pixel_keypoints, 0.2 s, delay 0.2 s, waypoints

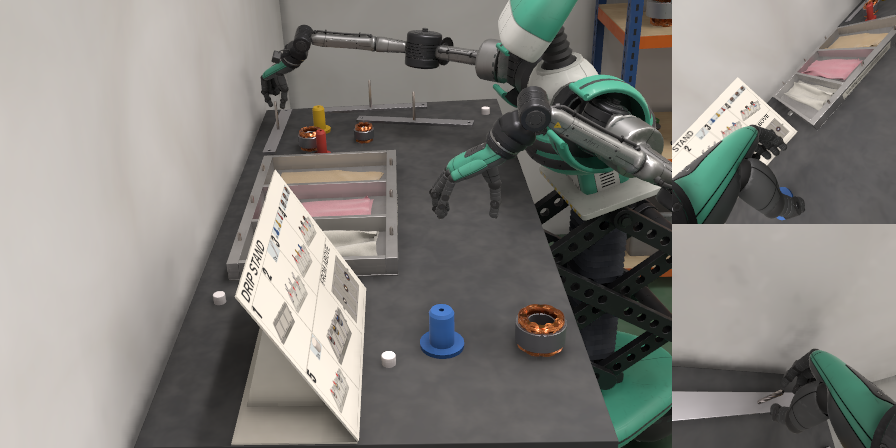R -173 -350 2332, 6 89 46, -83 -21 51, 14, tips 15 26 125, 15 67 125, 6 43 74, -10 40 66, -22 39 60. L 233 -27 1412, 7 88 47, 95 9 -31, 71, tips 15 -4 125, 22 -89 126, 4 -90 126, -13 -90 122, -27 -92 108. Base. Camera 845, -7 -88 -46

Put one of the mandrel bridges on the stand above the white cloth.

R436262500442322502437321499t501512498i501490498m500500498r500501498l501500498 L631381500655479501607472500t500500500i500500500m500500500r500500500l500500500 B500500500
